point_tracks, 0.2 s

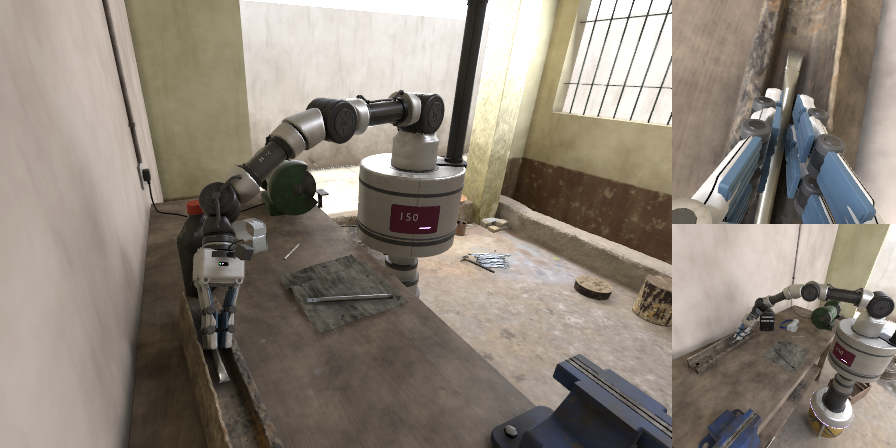R -214 205 630, 8 95 -30, -81 -12 -57, 11. Camera 1392, 2 -91 -41
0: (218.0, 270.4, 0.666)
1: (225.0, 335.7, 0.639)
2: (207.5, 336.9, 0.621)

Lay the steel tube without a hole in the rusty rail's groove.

0: (218.1, 270.4, 0.667)
1: (221.9, 335.9, 0.636)
2: (210.7, 336.7, 0.625)
